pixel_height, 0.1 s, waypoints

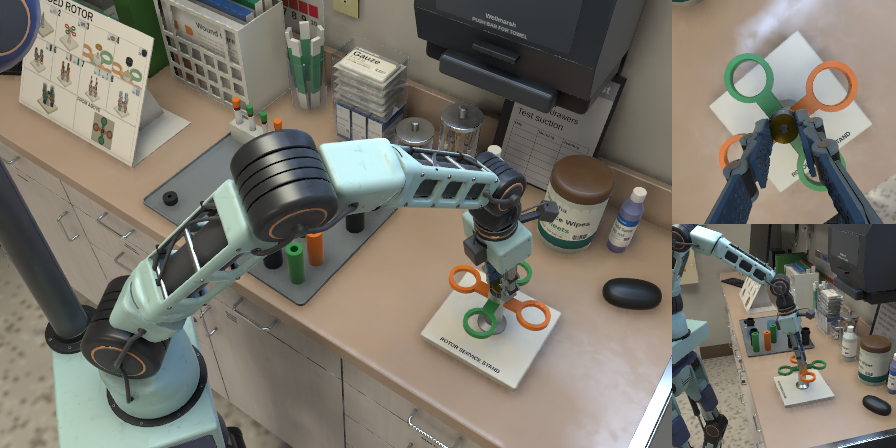R 250 933 683, 21 97 12, 49 0 -87, 27. Base. Camera 1077, -2 75 66, 100 3 0

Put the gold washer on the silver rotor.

R500282144500500500498 B500500500
